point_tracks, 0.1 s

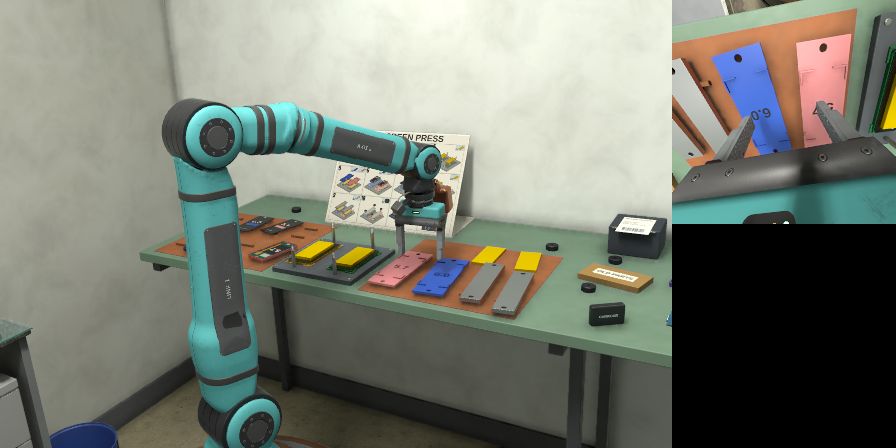R 203 66 1676, 6 95 32, -88 -10 46, 87. Base. Camera 683, -7 -95 -32
0: (418.5, 202.9, 1.638)
1: (440.9, 253.2, 1.652)
2: (399.0, 248.0, 1.701)
base: (0.000, 0.000, 0.000)

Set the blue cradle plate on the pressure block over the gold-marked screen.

0: (435.1, 206.8, 1.617)
1: (458.1, 257.6, 1.631)
2: (414.9, 252.7, 1.679)
